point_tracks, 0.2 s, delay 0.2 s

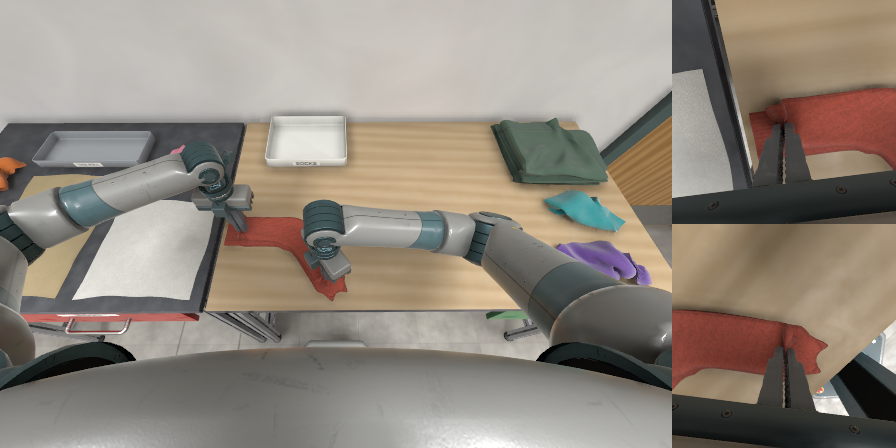R -23 129 712, 0 50 87, 56 72 -41, 4. L -271 7 783, 0 50 87, 100 0 0, 4. Base. Head 0 60. Camera 1509, 0 -50 -87
0: (324.8, 253.9, 0.608)
1: (323.7, 268.8, 0.717)
2: (328.7, 276.0, 0.708)
10: (225.8, 201.7, 0.679)
11: (244.6, 225.5, 0.783)
12: (236.0, 225.5, 0.783)
base: (0.000, 0.000, 0.000)
head: (0.001, 1.045)

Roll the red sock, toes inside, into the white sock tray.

0: (324.8, 256.7, 0.609)
1: (323.6, 270.9, 0.718)
2: (329.0, 278.7, 0.708)
10: (226.0, 204.1, 0.680)
11: (245.0, 227.6, 0.784)
12: (235.9, 227.6, 0.784)
